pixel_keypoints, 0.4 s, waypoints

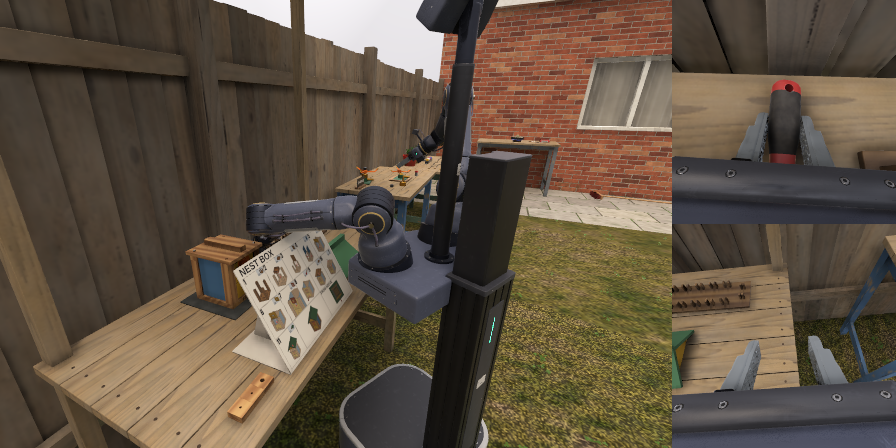R 322 -294 1562, -69 47 55, 45 -32 84, 50. L -397 133 1393, -64 49 59, 51 -30 81, 32. Base. Camera 641, 0 -94 -35

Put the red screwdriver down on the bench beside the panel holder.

L423527502415541506404550497 B500500500
